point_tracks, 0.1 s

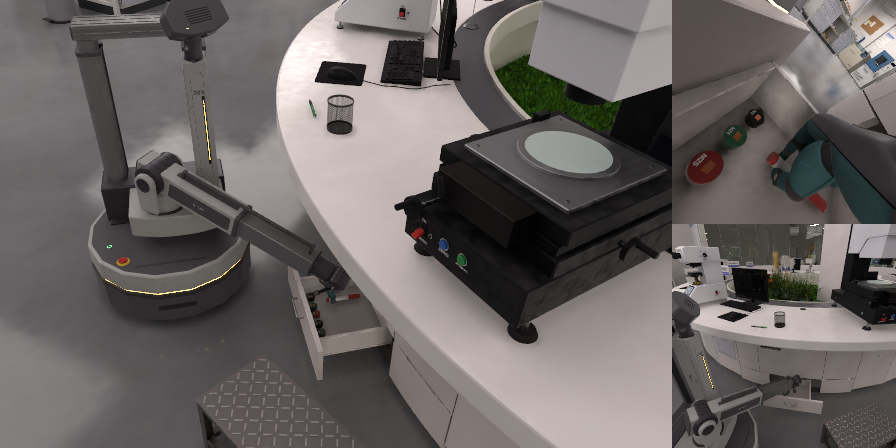R -17 286 2167, 8 78 62, -29 -57 77, 0, tips 15 35 122, 16 62 122, 7 32 70, -8 28 64, -17 31 56. Camera 1632, 4 -80 -60
0: (327.7, 274.9, 2.093)
1: (331.2, 299.4, 2.159)
2: (329.7, 295.9, 2.175)
3: (0.015, 0.035, 0.122)
4: (0.016, 0.062, 0.122)
5: (0.007, 0.032, 0.070)
6: (-0.008, 0.028, 0.064)
7: (-0.017, 0.031, 0.056)

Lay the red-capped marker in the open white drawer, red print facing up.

0: (328.4, 276.7, 2.100)
1: (331.0, 301.5, 2.165)
2: (329.6, 298.0, 2.181)
3: (0.016, 0.046, 0.118)
4: (0.017, 0.051, 0.119)
5: (0.007, 0.032, 0.071)
6: (-0.008, 0.029, 0.063)
7: (-0.016, 0.031, 0.058)
